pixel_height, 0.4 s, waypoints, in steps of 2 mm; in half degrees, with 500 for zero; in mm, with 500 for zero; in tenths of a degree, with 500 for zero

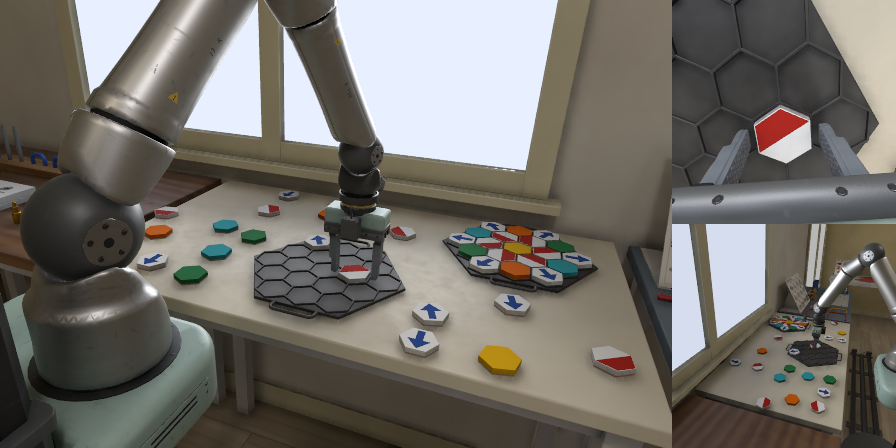R 49 427 799, 0 100 0, 93 0 -37, 68. Base. Camera 1295, 1 39 92, 100 -3 0

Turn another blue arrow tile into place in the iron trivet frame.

R355264437500502500499
